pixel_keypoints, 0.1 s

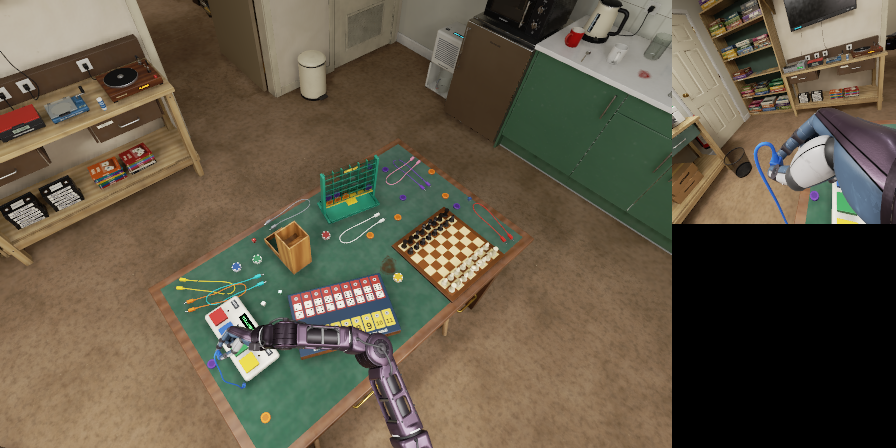R -314 352 1036, -67 73 12, -62 -64 46, 1, tips 13 29 105, 13 49 106, 5 37 54, -8 35 49, -18 35 44. Base. Camera 1472, 0 -59 -81

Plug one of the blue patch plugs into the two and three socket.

R411640481384690483382684479t501508498i501492497m500500500r500499500l500500500 B500500500
